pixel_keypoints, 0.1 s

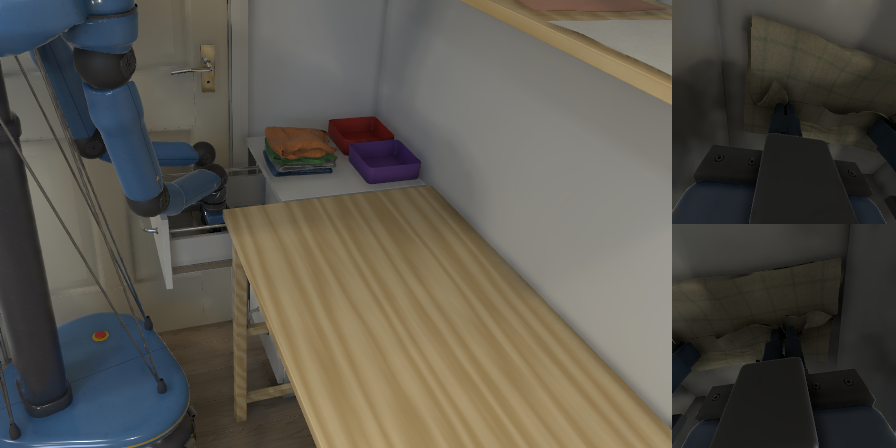R -357 57 1930, -7 84 53, 35 52 -78, 8. L -408 -17 2047, -6 85 52, 35 51 -79, 2. Base. Camera 1665, 7 -85 -52

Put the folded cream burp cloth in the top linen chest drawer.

R378476499378522500380532497 L368438499371493496369485502 B500500500
